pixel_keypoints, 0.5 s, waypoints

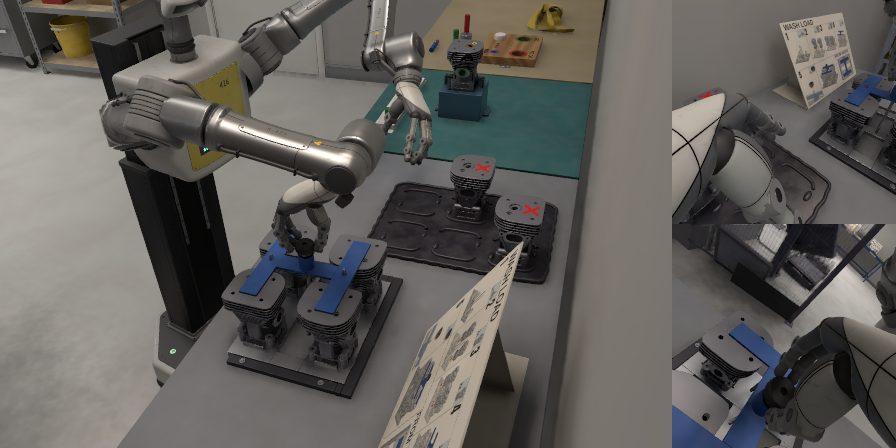R -57 38 1116, 7 80 60, -96 -11 25, 35, tips 15 26 134, 26 78 135, 6 78 135, -11 74 132. L 129 -173 1366, -41 88 23, -58 -45 68, 104, tips 9 10 133, 24 -110 136, 6 -112 136, -11 -112 132. Base. Camera 885, -6 -80 -59

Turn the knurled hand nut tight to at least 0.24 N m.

R460446501479515523455540479t500498500i500499500m500500500r500504500 L578309500539368500574398500t499501499i500498500m500500500r500500500 B500500500
